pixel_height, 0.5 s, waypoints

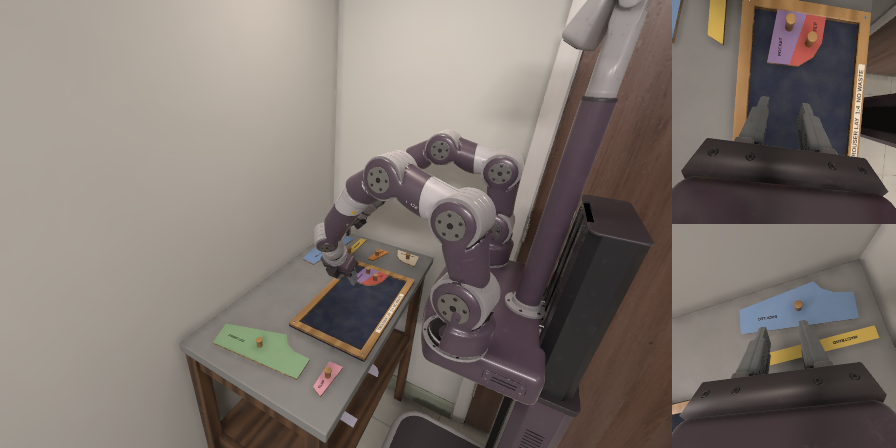R 32 570 1109, -51 78 37, 60 1 80, 40. L 52 604 849, 29 86 42, 82 0 -57, 40. Base. Camera 691, 1 44 90, 100 -3 0

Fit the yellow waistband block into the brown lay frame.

R343228122503573502500 L311295086498460501500 B500500500
